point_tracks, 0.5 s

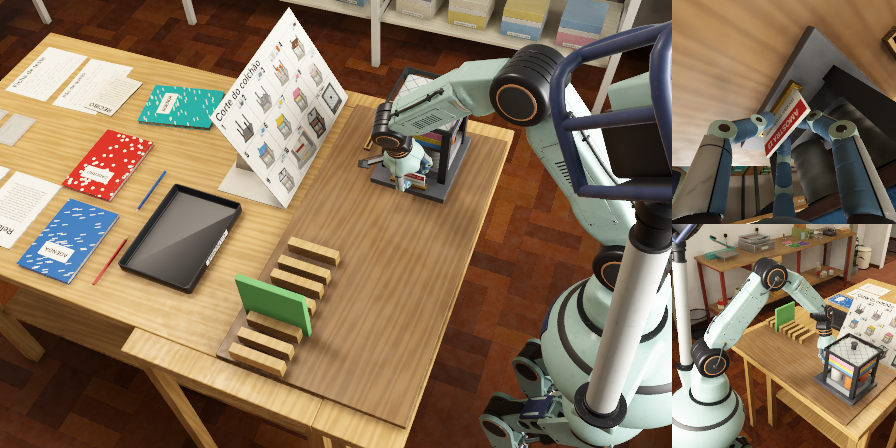R 178 -119 1558, 26 33 91, 34 -91 23, 25, tips 0 -21 147, 18 11 147, -17 10 147. Base. Camera 1257, -6 -59 -80
0: (400.7, 151.9, 1.449)
1: (406.3, 181.7, 1.553)
2: (412.2, 164.8, 1.563)
3: (0.000, -0.021, 0.147)
4: (0.018, 0.011, 0.147)
5: (-0.017, 0.010, 0.147)
base: (0.000, 0.000, 0.000)

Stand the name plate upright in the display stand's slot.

0: (402.8, 149.5, 1.418)
1: (407.3, 178.0, 1.525)
2: (413.3, 160.9, 1.534)
3: (0.000, -0.020, 0.147)
5: (-0.019, 0.010, 0.147)
